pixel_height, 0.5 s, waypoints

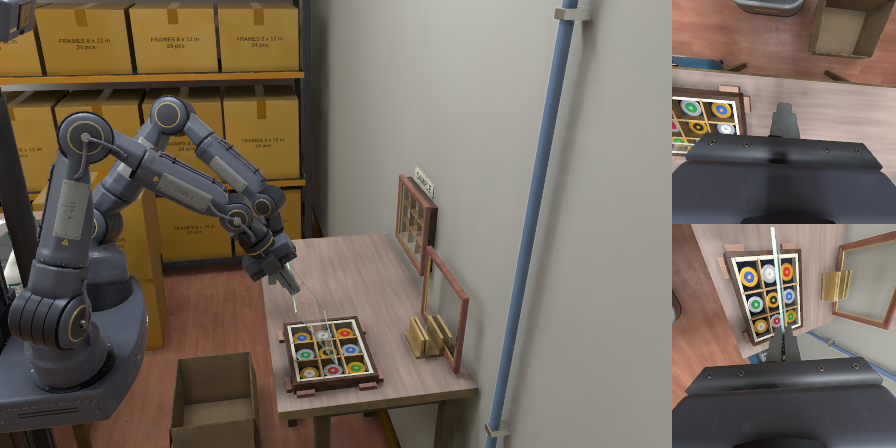R -88 668 1071, 51 86 8, 85 -52 13, 2. L -159 769 1273, 0 100 0, -18 0 98, 0. Base. Camera 876, 1 43 90, 100 -1 0

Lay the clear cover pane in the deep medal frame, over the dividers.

R278319122510498435498 L304280103500500500500 B500500500
